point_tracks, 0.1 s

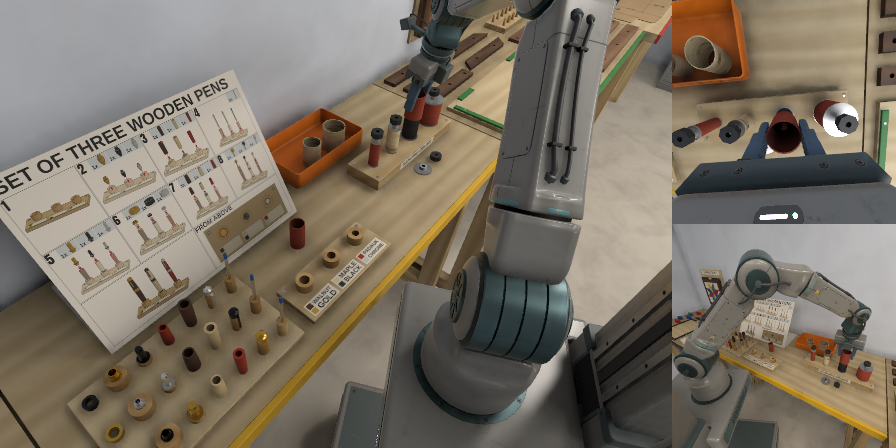R 185 -286 974, -18 58 79, 64 -54 54, 41. Base. Camera 1495, 5 -68 -73
0: (433.4, 53.4, 0.878)
1: (407.2, 105.1, 0.957)
2: (421.4, 95.0, 0.990)
base: (0.000, 0.000, 0.000)

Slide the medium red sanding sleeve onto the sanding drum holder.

0: (431.0, 64.0, 0.895)
1: (405.7, 113.7, 0.975)
2: (419.2, 103.8, 1.007)
